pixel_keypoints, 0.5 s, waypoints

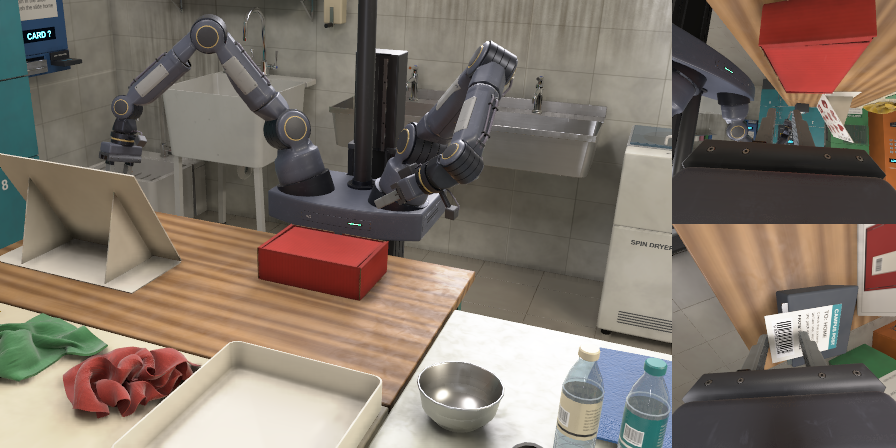R -622 -107 2081, -18 97 15, -58 2 -81, 45. L 110 -52 1657, -66 33 67, -61 27 -74, 23. Base. Camera 751, 2 -93 -36

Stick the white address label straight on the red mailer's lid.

R284369493284432489271431497 L587435500 B500500500
